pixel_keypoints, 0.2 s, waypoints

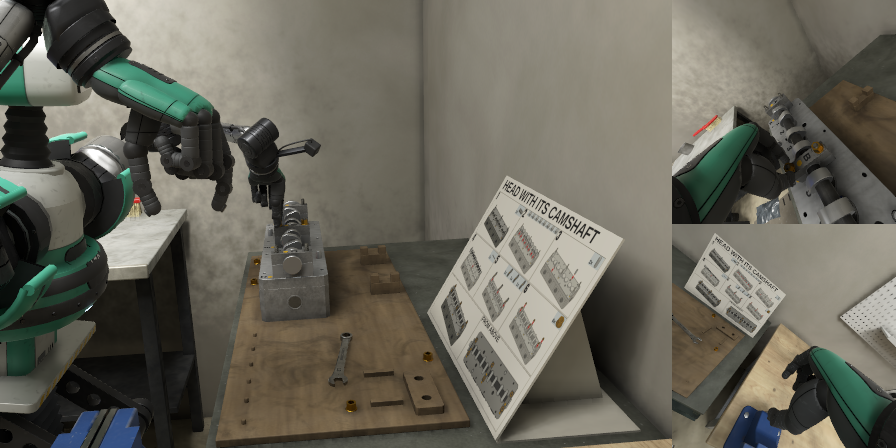R -144 -24 604, 5 97 25, 100 -6 6, 30, tips 15 16 125, 15 78 126, 6 44 74, -10 40 66, -22 39 59. L -124 -10 1352, 4 95 31, 1 31 -95, 3, tips 14 -33 124, 16 -60 126, 6 -43 74, -10 -40 66, -21 -39 59. Base. Camera 1341, -5 -97 -26

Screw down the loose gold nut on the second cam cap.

R336270500321464500378459501t500500500m500500500r500500500l500500500 L436410501439494503444490497t502489496i502511496m500500497r500500497l500500497 B500500500
